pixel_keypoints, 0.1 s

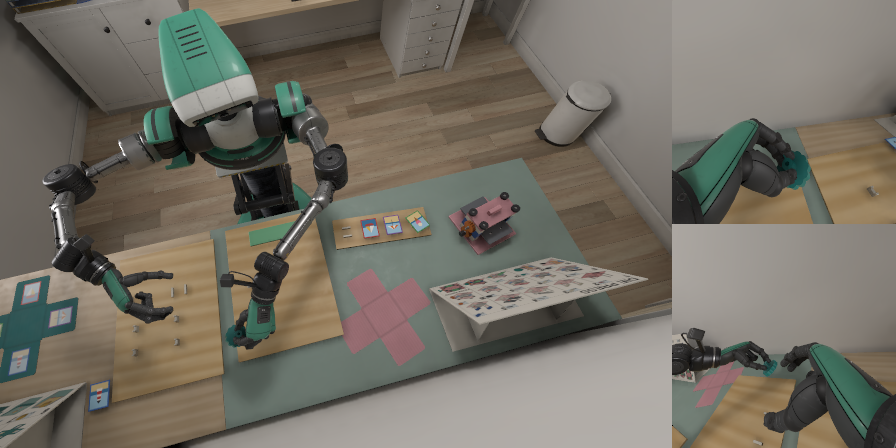R -415 170 784, 83 9 56, 22 86 -45, 72, tips 15 3 124, 23 90 125, 6 90 125, -10 40 66, -22 39 60. L -248 286 823, -59 50 63, -29 -87 41, 9, tips 16 -30 124, 24 -55 125, 6 -53 125, -11 -43 56, -22 -42 51. Base. Camera 1021, -4 -43 -90

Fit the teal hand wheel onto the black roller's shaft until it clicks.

R273624491335587475333648468t500499500i500502500m500502500r500501500l501500500 L428641484398656466399669471t500483494i498509496m500508496r500500500l500500500 B500500500
